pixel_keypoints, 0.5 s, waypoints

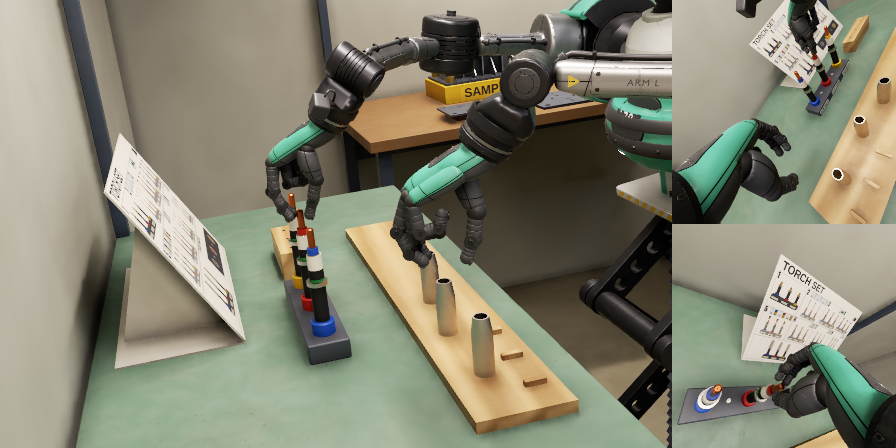R -53 -20 1164, 12 94 33, -94 0 34, 14, tips 15 32 125, 24 61 126, 7 62 125, -10 41 65, -21 39 59. L 124 33 911, 13 94 32, 94 -1 -34, 34, tips 15 -22 124, 24 -71 125, 6 -71 125, -10 -40 66, -21 -39 59. Base. Camera 519, -12 -94 -32

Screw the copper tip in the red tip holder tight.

R451359503472473514455483491t500501500i500500500m500499500r500500500l500500500 L598389500632541499582541501t500500500i500500500m500500500r500499499l500500499 B500500500
